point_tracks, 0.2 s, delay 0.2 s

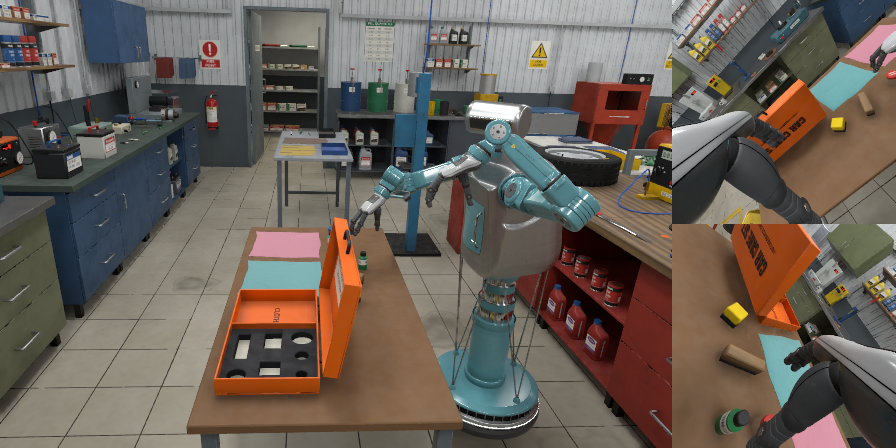R 111 23 1755, -16 91 37, -76 12 -64, 96, tips 15 -12 123, 21 106 124, 4 106 125. L 320 -62 1336, -2 94 34, 100 0 7, 96, tips 15 12 123, 21 -106 124, 4 -106 125. Base. Camera 1580, 3 -94 -34
0: (371.3, 199.0, 1.711)
1: (376.2, 227.2, 1.792)
2: (353.6, 231.4, 1.719)
3: (0.015, -0.012, 0.123)
4: (0.021, 0.106, 0.124)
5: (0.004, 0.106, 0.125)
10: (453.5, 158.7, 1.295)
11: (468.9, 200.9, 1.340)
12: (428.5, 200.7, 1.332)
13: (0.015, 0.012, 0.123)
14: (0.021, -0.106, 0.124)
15: (0.004, -0.106, 0.125)
base: (0.000, 0.000, 0.000)

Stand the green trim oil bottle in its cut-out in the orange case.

0: (369.5, 199.7, 1.720)
1: (380.0, 228.0, 1.791)
2: (355.1, 233.4, 1.729)
10: (453.4, 158.8, 1.295)
11: (468.9, 200.9, 1.340)
12: (428.4, 200.7, 1.332)
